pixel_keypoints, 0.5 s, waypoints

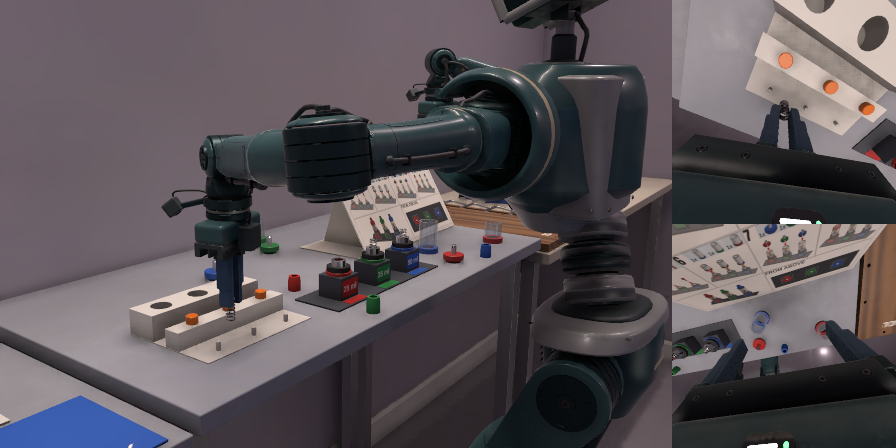R 236 -165 1581, -1 97 22, 61 -17 77, 110. L -156 108 1002, -1 97 23, 37 -21 90, 13. Base. Camera 406, 0 -98 -22

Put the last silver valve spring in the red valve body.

R601316500 L474419640477521629473526643 B500500500
